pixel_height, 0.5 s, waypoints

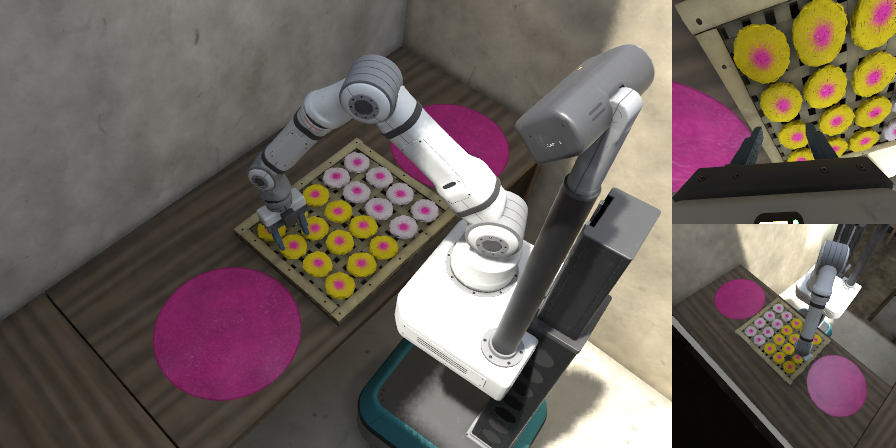R -99 1273 905, 22 97 -13, 82 -11 56, 60. Base. Camera 1360, 0 80 60, 100 -1 0

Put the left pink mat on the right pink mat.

R270275066512477524494 B500500500
